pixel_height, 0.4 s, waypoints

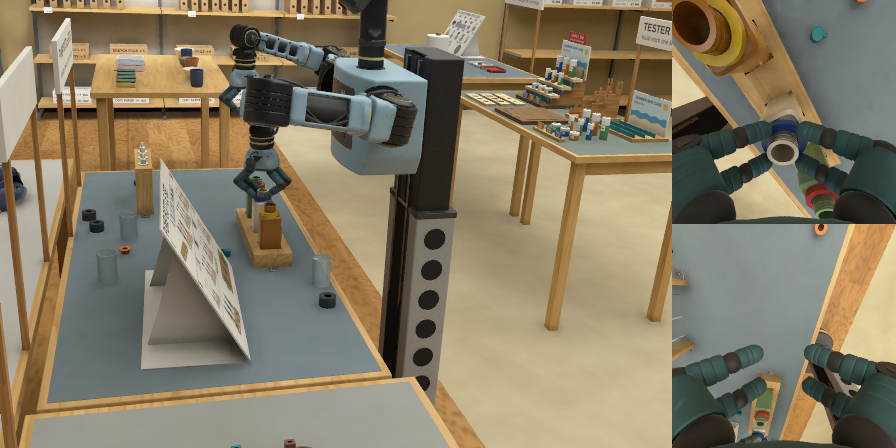R -238 493 2153, 0 100 -1, 90 0 44, 34, tips 19 -25 110, 19 25 110, -19 25 110, -19 -25 109. L -151 614 1772, 3 100 0, -96 3 26, 21, tips 19 19 108, 19 -18 108, -19 -19 109, -19 19 109. Base. Camera 728, 2 35 94, 100 -5 0

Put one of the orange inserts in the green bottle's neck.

R258138149500500500499t500500500i500500500m500500500r500500500 L264174184499487501513t500507501i500493501m500493501r500507501 B500501500
